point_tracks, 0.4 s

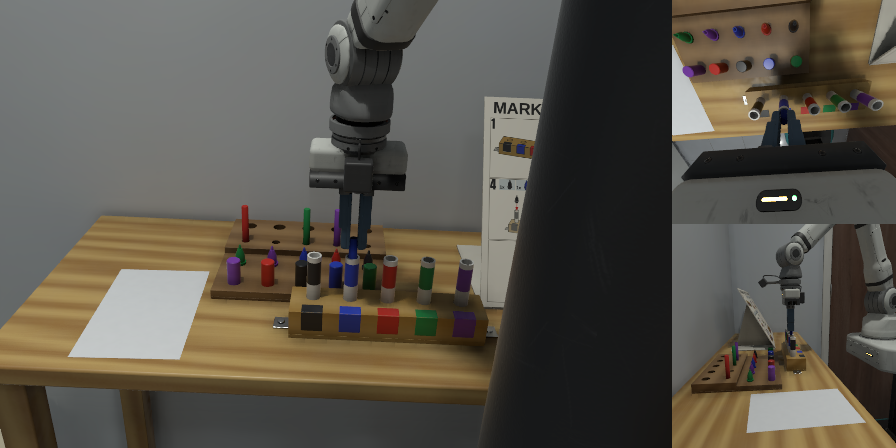R 22 17 750, -4 91 42, 100 4 0, 9. Base. Camera 463, 4 -90 -43
0: (357.8, 143.9, 0.700)
1: (341.0, 236.3, 0.750)
2: (364.5, 237.2, 0.750)
base: (0.000, 0.000, 0.000)

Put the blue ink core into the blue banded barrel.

0: (357.4, 153.6, 0.705)
1: (335.1, 244.5, 0.755)
2: (369.6, 245.9, 0.755)
